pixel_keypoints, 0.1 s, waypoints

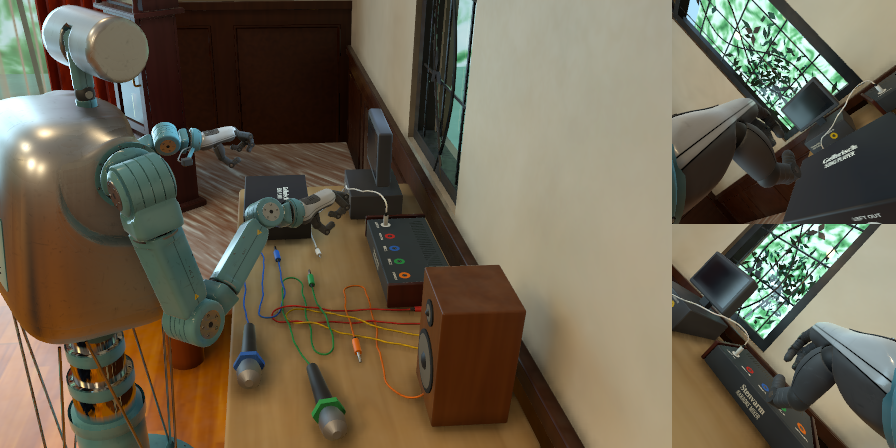R 11 -8 1573, 56 51 66, 64 -77 5, 15, tips 17 26 106, 17 68 107, 6 43 74. L -248 -185 1815, 60 55 58, -69 72 4, 14, tips 17 -27 106, 17 -67 108, 6 -43 74. Base. Camera 862, 1 -89 -46

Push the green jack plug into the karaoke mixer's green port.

R474457498495508497503496497t501501500i500500500m500500501 L379358500407404500413394500t500500500i500500500m500500500 B500500500
